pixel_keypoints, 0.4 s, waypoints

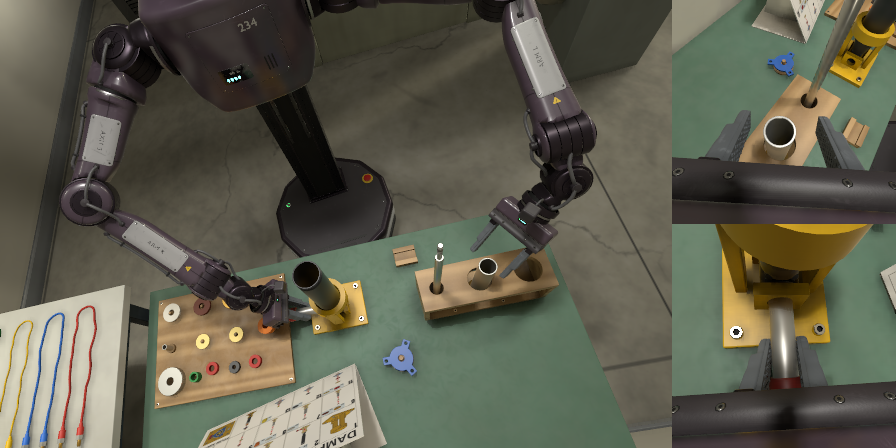R -83 235 1043, 74 34 58, 11 79 -61, 24. L 316 71 791, -42 74 52, -62 -65 44, 66. Base. Camera 1745, -21 -40 -89

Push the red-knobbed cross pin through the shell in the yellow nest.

R434613497472623490472632504 L693484500637529500670573500 B500500500
